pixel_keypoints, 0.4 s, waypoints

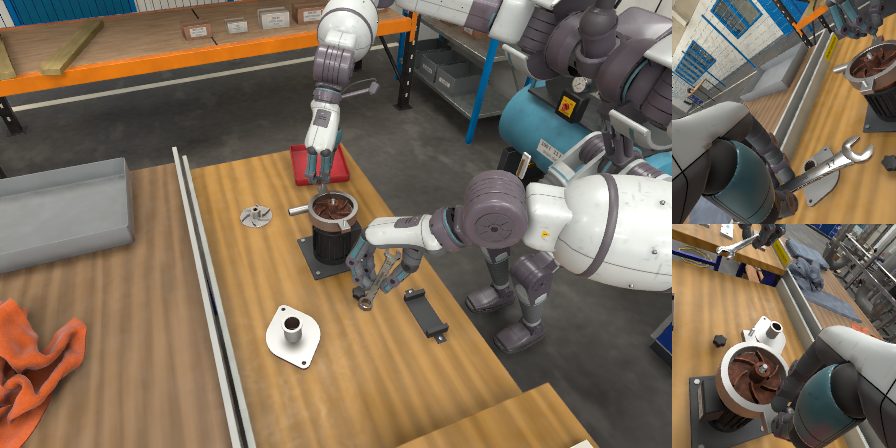R -28 -120 1042, -3 71 70, -32 66 -68, 4, tips 21 45 153, 30 66 154, 6 72 154. L 75 98 756, -20 78 59, 90 38 -20, 10, tips 21 -43 153, 30 -73 154, 6 -74 154. Base. Camera 1528, 2 -73 -68

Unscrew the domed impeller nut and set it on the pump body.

R488367505489426502487432507t500509497i500495498m501494497 L561502500546584501537578499t502483494i500511496m500505498 B500500500
